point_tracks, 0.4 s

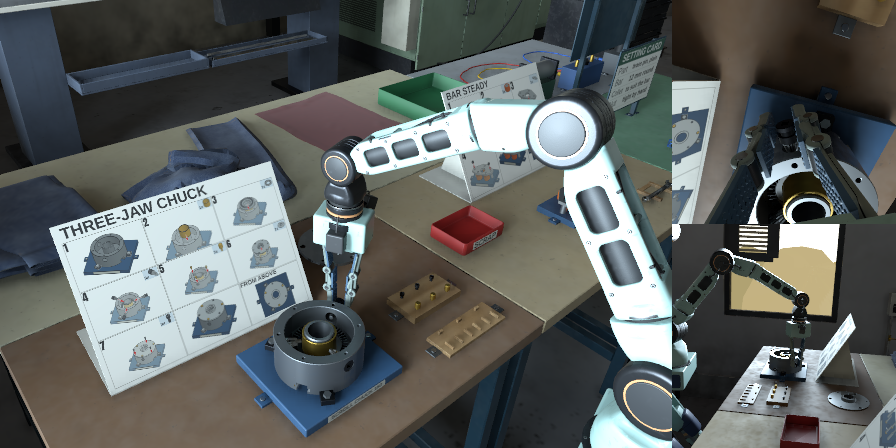R 9 132 1105, -3 84 55, 94 21 -26, 21. Camera 805, 3 -83 -55
0: (342.2, 240.5, 1.039)
1: (329.6, 290.0, 1.110)
2: (350.1, 295.1, 1.100)

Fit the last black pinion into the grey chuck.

0: (338.3, 246.3, 1.023)
1: (329.0, 297.2, 1.092)
2: (343.4, 300.7, 1.085)
